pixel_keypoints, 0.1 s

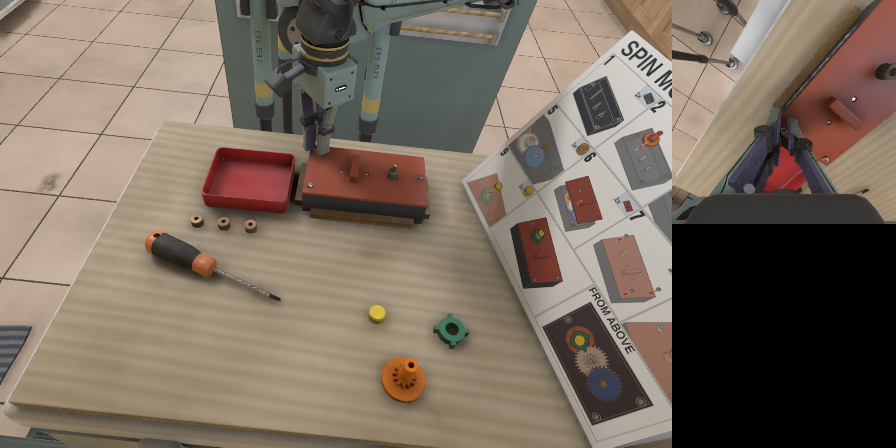R -26 -133 668, -7 63 78, 56 67 -49, 8. Base. Camera 516, 7 -63 -78

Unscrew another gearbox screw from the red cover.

R485274503476372496487377509 B500500500
